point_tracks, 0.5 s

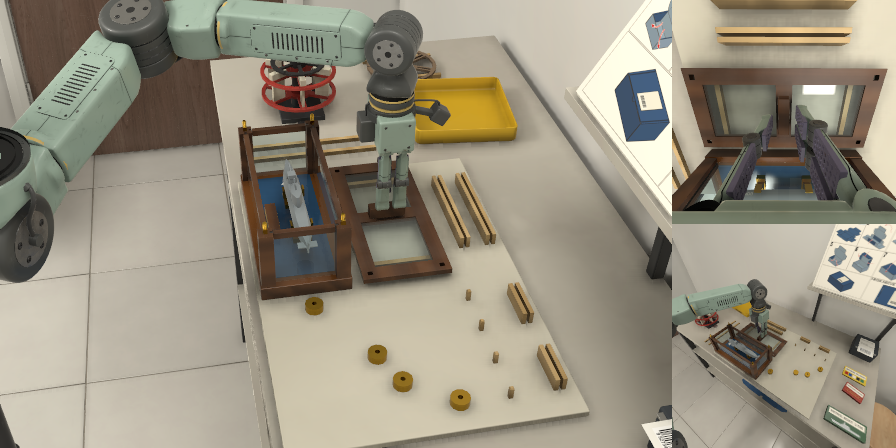R 78 -52 1372, 0 78 63, 18 62 -77, 29. Base. Camera 891, 0 -78 -62
0: (389.7, 121.2, 1.297)
1: (383.2, 179.4, 1.391)
2: (390.5, 198.4, 1.354)
base: (0.000, 0.000, 0.000)

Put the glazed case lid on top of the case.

0: (389.0, 137.3, 1.315)
1: (382.5, 193.7, 1.409)
2: (389.6, 212.8, 1.371)
